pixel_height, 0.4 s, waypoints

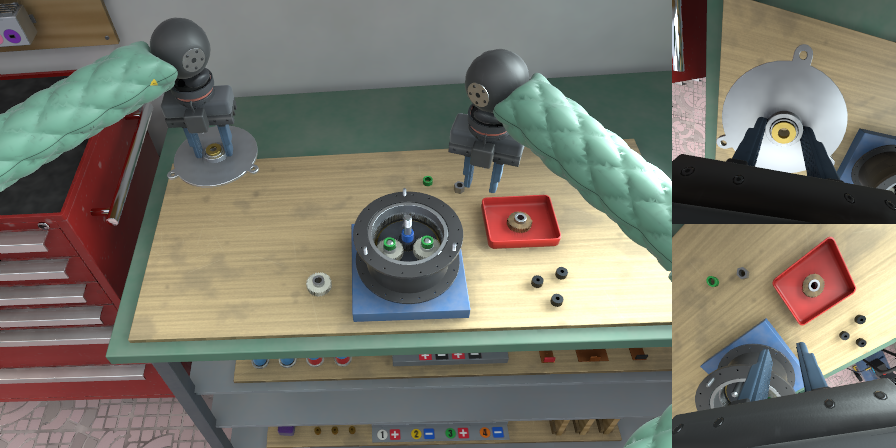R 184 757 695, 0 100 0, 93 0 -38, 32. L -277 719 775, 0 100 0, 100 0 0, 43. Camera 930, -6 77 63, 100 8 0

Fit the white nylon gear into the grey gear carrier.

R406182223500526500500 L212147212500500500490
